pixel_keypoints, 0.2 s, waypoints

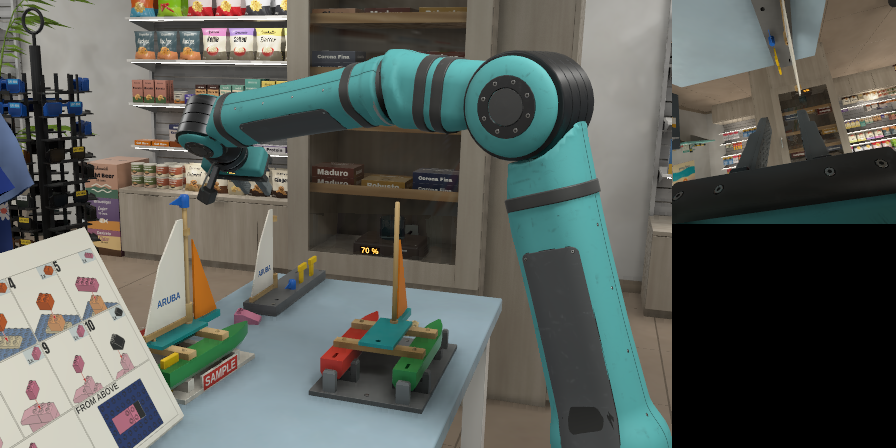R -149 -69 1399, 26 40 88, -95 -8 31, 32. Base. Camera 1258, 1 -98 -21

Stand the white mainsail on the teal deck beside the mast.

R388427538425471535400469535 B500500500
